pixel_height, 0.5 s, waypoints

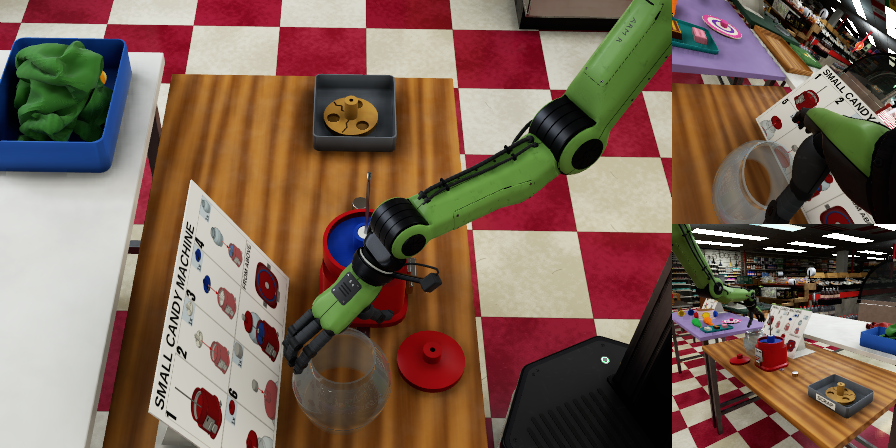R 21 1231 784, 0 100 0, -84 0 -55, 96, tips 14 -36 107, 21 131 107, 4 130 108, -14 127 107. Base. Camera 1406, 1 77 64, 100 -1 0

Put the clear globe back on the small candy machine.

R342354149t501513510i500485511m500486511r501491508 B500500500
